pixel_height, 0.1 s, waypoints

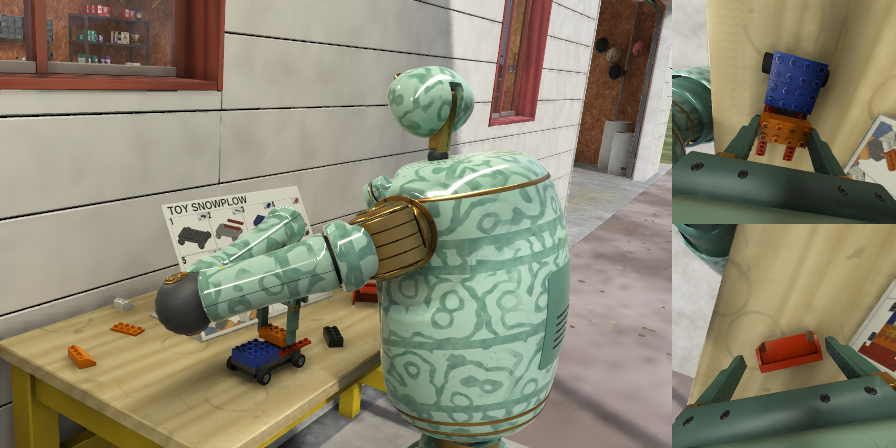R 137 517 1513, 1 99 -17, -100 0 -4, 110. L -77 522 1156, 0 100 0, -80 -1 60, 63. Base. Camera 590, 2 25 97, 100 -8 0

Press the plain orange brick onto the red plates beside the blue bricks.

R374276074500501500500 L276331068500500500487 B500500500
